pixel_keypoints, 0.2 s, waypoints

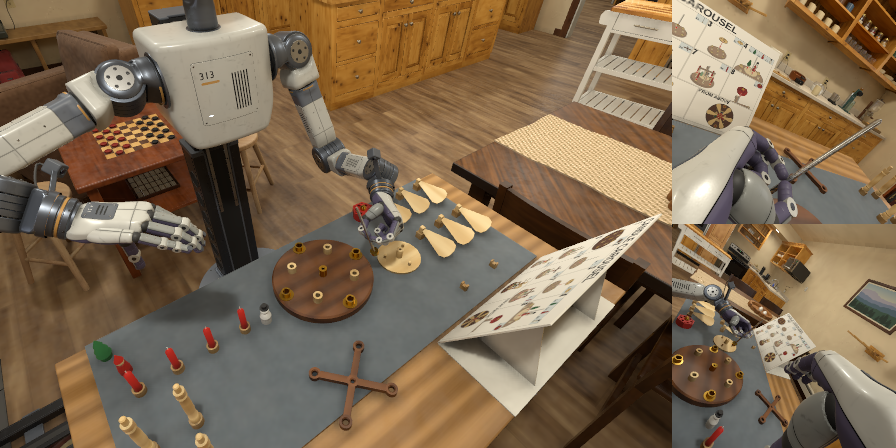R -277 43 619, 39 63 68, 91 -39 -15, 96, tips 15 -12 123, 21 106 124, 4 106 125, -13 107 122, -28 104 102. L 74 41 848, -60 73 -32, -76 -40 52, 0, tips 18 -37 106, 19 -52 108, 6 -45 64, -10 -41 58, -22 -41 52. Base. Camera 746, 2 -74 -68

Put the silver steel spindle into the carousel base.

R275465500t500500500r500500500 L543475512509521497518529493t501497498i501504498m500500500r500500500l501501501
